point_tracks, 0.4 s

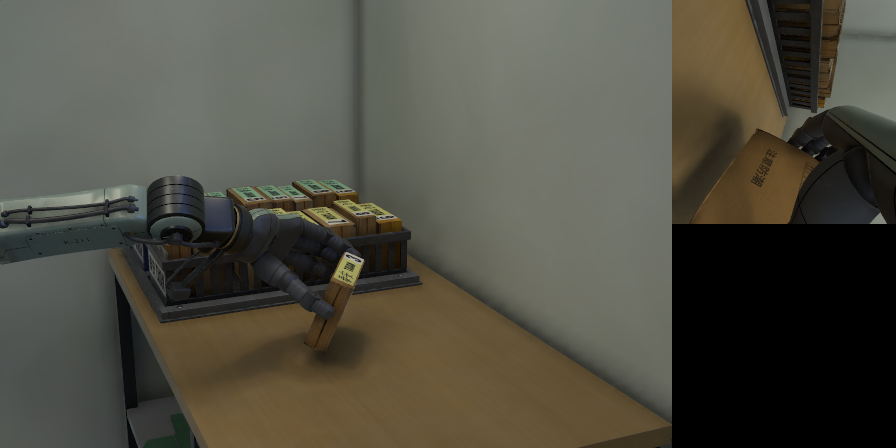R -4 93 1263, 83 56 4, 14 -27 95, 115, tips 20 -18 144, 28 131 144, 5 130 148, -16 130 144. Base. Camera 521, -1 -96 -27
0: (260.8, 241.5, 1.258)
1: (325.2, 307.2, 1.198)
2: (338.7, 274.0, 1.327)
3: (0.020, -0.018, 0.144)
4: (0.028, 0.131, 0.144)
5: (0.005, 0.130, 0.148)
6: (-0.016, 0.130, 0.144)
base: (0.000, 0.000, 0.000)

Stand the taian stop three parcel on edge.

0: (271.1, 263.2, 1.236)
1: (356.2, 310.2, 1.190)
2: (348.6, 277.0, 1.320)
3: (0.016, -0.012, 0.145)
4: (0.027, 0.127, 0.146)
5: (0.005, 0.123, 0.148)
6: (-0.016, 0.123, 0.146)
